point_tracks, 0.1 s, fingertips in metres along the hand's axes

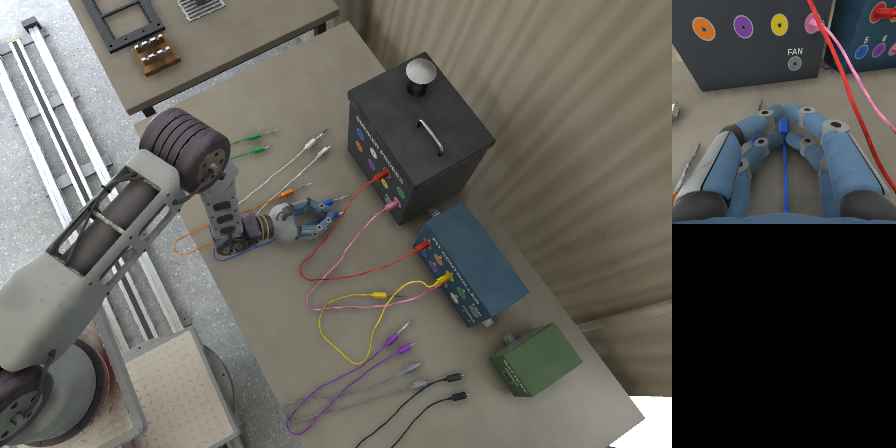R -27 -21 1221, 89 -18 43, 33 89 -31, 0, tips 18 -6 147, 18 7 147, -18 9 147, -18 -9 147. Base. Camera 1175, 0 -32 -95
0: (280.2, 223.2, 1.170)
1: (323.1, 211.1, 1.224)
2: (325.7, 218.1, 1.218)
3 thumb: (0.018, -0.006, 0.147)
4 index: (0.018, 0.007, 0.147)
5 middle: (-0.018, 0.009, 0.147)
6 ring: (-0.018, -0.009, 0.147)
base: (0.000, 0.000, 0.000)

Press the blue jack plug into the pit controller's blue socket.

0: (280.1, 223.1, 1.169)
1: (323.1, 211.0, 1.223)
2: (325.7, 218.0, 1.217)
3 thumb: (0.018, 0.005, 0.142)
4 index: (0.018, -0.008, 0.140)
5 middle: (-0.018, -0.007, 0.140)
6 ring: (-0.018, 0.007, 0.140)
